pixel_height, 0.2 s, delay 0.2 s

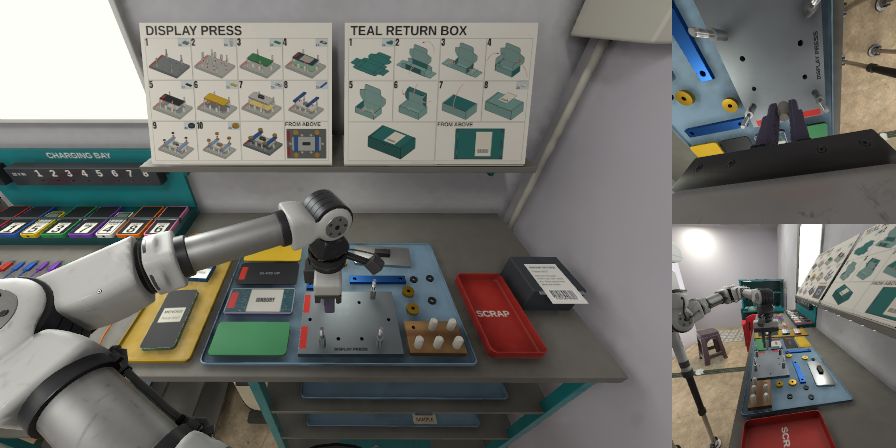R -13 474 341, 1 100 0, 0 0 -100, 15. Base. Head 0 38. Camera 562, 0 62 79, 100 0 0

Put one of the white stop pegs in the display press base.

R308308057500500501492 B500500500
